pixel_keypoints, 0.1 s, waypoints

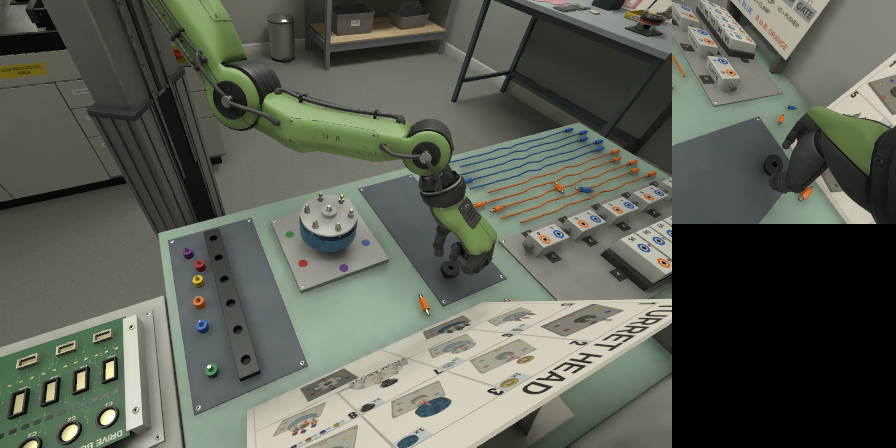R 212 63 580, -5 67 74, 78 49 -39, 28, tips 15 17 124, 15 76 125, 6 44 75, -10 41 66. Base. Camera 1365, 5 -67 -74

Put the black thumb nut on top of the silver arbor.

R637497535603554528624573533t500500500i500500500m500501499r500500500 B500500500
